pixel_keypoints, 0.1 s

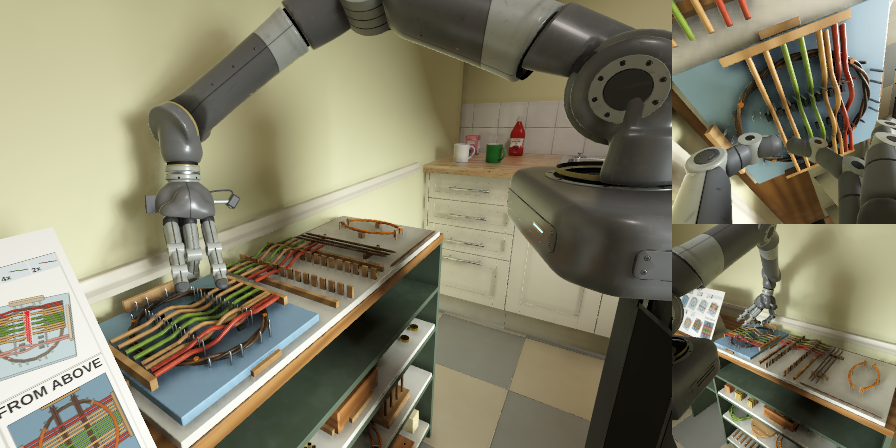R -274 97 671, 3 100 7, 52 4 -85, 5, tips 0 -15 158, 30 119 162, 0 13 160, -30 124 157. Base. Camera 390, -4 -95 -31

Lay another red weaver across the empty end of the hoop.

R374473541373562549370567538t500500500i500504497m500500500r500500500 B500500500
